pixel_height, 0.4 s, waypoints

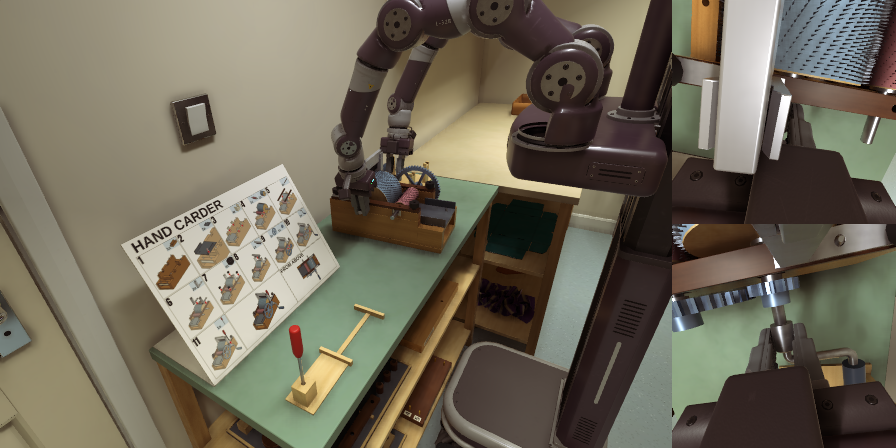R 154 472 1141, -11 97 -23, -87 1 48, 21. L 38 472 929, 15 95 27, 88 0 -48, 12. Base. Camera 581, -3 48 87, 100 7 0

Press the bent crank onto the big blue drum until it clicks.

R392176110501500500479 L361208109500500500489 B500500500
